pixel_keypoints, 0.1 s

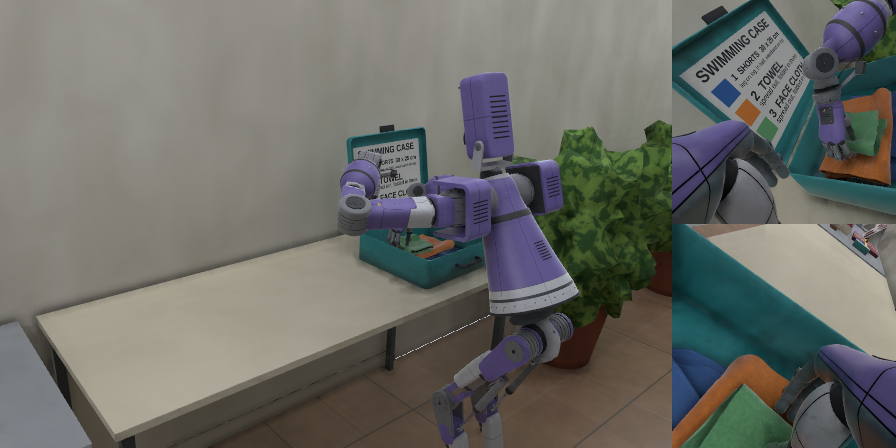R 265 86 2328, 10 90 42, -77 34 -54, 30, tips 15 24 124, 21 69 126, 4 69 125, -13 70 122. L 130 -66 2076, -1 91 42, -10 41 -91, 56, tips 15 -11 125, 21 -83 125, 4 -82 126, -13 -83 122. Base. Camera 922, 3 -94 -33

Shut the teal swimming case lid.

R563490498570528499559535496t500495500i500506500m500506500r500506500 L537423500535478498536464502t500499500i500501500m500500500r500500500 B500500500
